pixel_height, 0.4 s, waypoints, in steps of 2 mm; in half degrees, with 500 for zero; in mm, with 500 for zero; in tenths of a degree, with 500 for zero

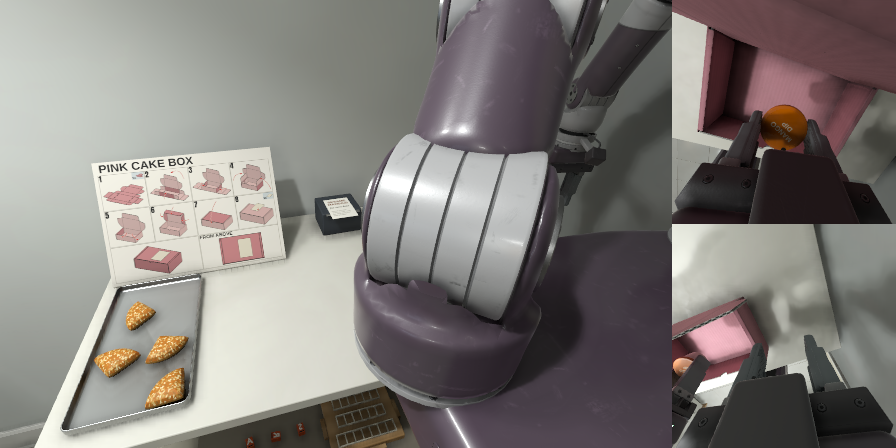R 479 351 664, 0 100 0, 100 0 7, 50. L 282 424 596, -4 99 9, 93 0 37, 53. Base. Camera 1418, 0 53 85, 100 1 0

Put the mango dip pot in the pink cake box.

R550198533500500500500 L460264466500500500498 B500500500
